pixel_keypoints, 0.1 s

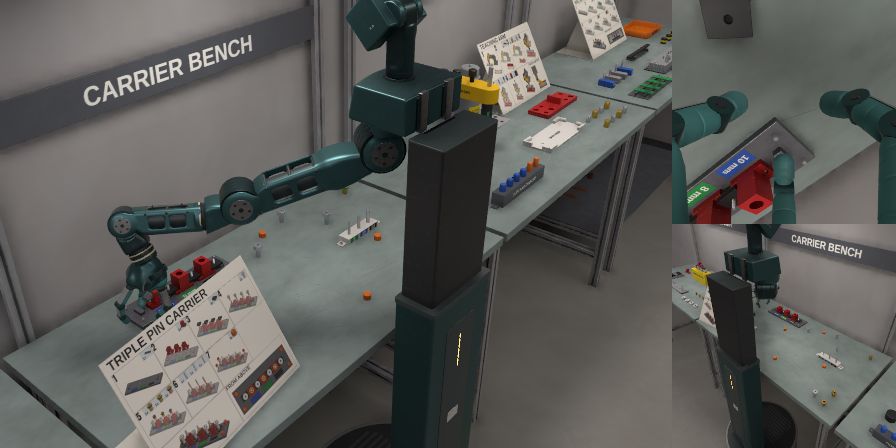R -465 213 1751, -23 84 50, -93 -34 14, 63, tips 0 -40 153, 34 20 153, -34 20 152. Base. Camera 1174, -1 -85 -52

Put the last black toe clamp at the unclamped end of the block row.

R311576493325649486300623504t500500500i500500500m500500500 B500500500
